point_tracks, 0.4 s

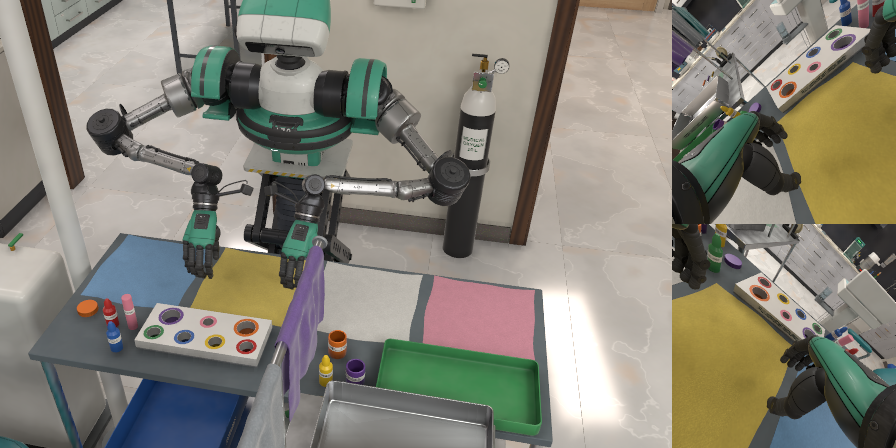R -307 100 1662, 2 81 58, -12 58 -81, 57, tips 15 11 124, 21 82 125, 4 83 125, -12 84 122, -28 86 109. L -104 120 1623, -4 80 60, 28 -56 78, 57, tips 15 -11 124, 21 -83 125, 4 -83 125, -12 -83 122, -28 -86 109. Base. Camera 1115, 1 -81 -59
0: (204.4, 223.8, 1.592)
1: (215.0, 253.7, 1.693)
2: (206.6, 273.3, 1.631)
3: (0.015, 0.011, 0.124)
4: (0.021, 0.082, 0.125)
5: (0.004, 0.083, 0.125)
6: (-0.012, 0.084, 0.122)
7: (-0.028, 0.086, 0.109)
10: (291.8, 233.5, 1.552)
11: (297.1, 263.2, 1.653)
12: (286.5, 283.1, 1.593)
13: (0.015, -0.011, 0.124)
14: (0.021, -0.083, 0.125)
15: (0.004, -0.083, 0.125)
16: (-0.012, -0.083, 0.122)
17: (-0.028, -0.086, 0.109)
base: (0.000, 0.000, 0.000)

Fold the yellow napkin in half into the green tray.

0: (205.6, 228.3, 1.603)
1: (216.2, 257.7, 1.705)
2: (207.8, 277.5, 1.642)
3: (0.015, 0.010, 0.124)
4: (0.021, 0.083, 0.126)
10: (290.7, 240.7, 1.568)
11: (295.9, 269.7, 1.669)
12: (285.4, 289.6, 1.609)
13: (0.015, -0.010, 0.124)
